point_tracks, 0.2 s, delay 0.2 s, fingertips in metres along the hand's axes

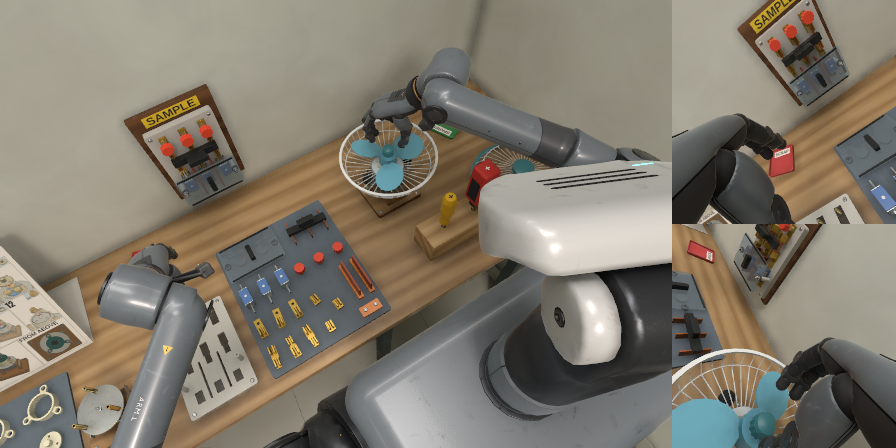R 115 -192 934, 9 50 86, -90 -33 28, 50, tips 17 14 123, 27 80 124, 6 80 124, -13 40 67. L -286 105 757, 9 49 87, 54 71 -45, 96, tips 17 13 122, 29 -106 123, 6 -107 125, -13 -40 67. Base. Camera 928, -9 -49 -87
0: (387.7, 96.6, 0.830)
1: (401.3, 141.6, 0.924)
2: (372.1, 133.1, 0.944)
3 thumb: (0.017, 0.014, 0.123)
4 index: (0.027, 0.080, 0.124)
5 middle: (0.006, 0.080, 0.124)
6 ring: (-0.013, 0.040, 0.067)
10: (145.3, 252.4, 0.653)
11: (189.4, 306.2, 0.731)
12: (165.7, 256.8, 0.784)
13 thumb: (0.017, 0.013, 0.122)
14 index: (0.029, -0.106, 0.123)
15 middle: (0.006, -0.107, 0.125)
16 ring: (-0.013, -0.040, 0.067)
base: (0.000, 0.000, 0.000)

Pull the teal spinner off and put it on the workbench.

0: (388.0, 101.7, 0.842)
1: (399.8, 145.0, 0.937)
2: (374.1, 137.6, 0.955)
3 thumb: (0.017, 0.020, 0.123)
4 index: (0.026, 0.075, 0.124)
5 middle: (0.006, 0.075, 0.124)
10: (145.4, 252.4, 0.653)
11: (189.5, 306.2, 0.731)
12: (165.8, 256.8, 0.784)
16 ring: (-0.013, -0.040, 0.068)
